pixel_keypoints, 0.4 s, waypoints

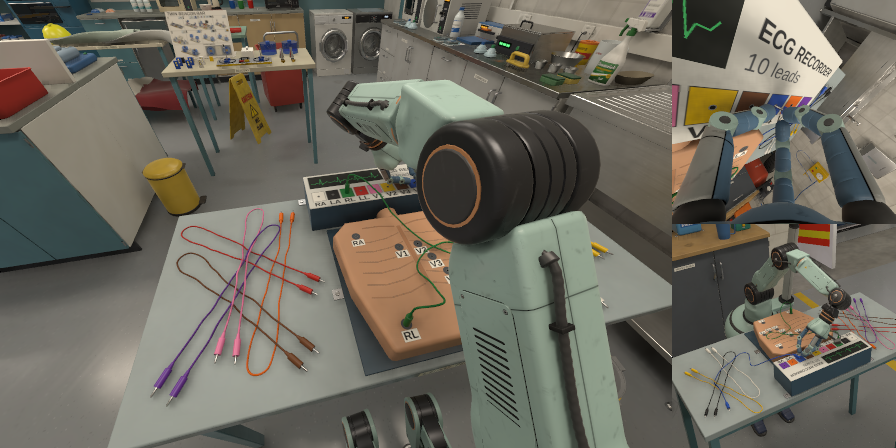R 200 -128 647, 68 39 62, 70 -60 -39, 10, tips 0 -20 147, 9 2 145, -9 3 146. Base. Head -13 46. Camera 484, 0 -70 -72

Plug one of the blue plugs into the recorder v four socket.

R576357465572424482587415495t500501500i508508501m492506501 B500500500 E500500
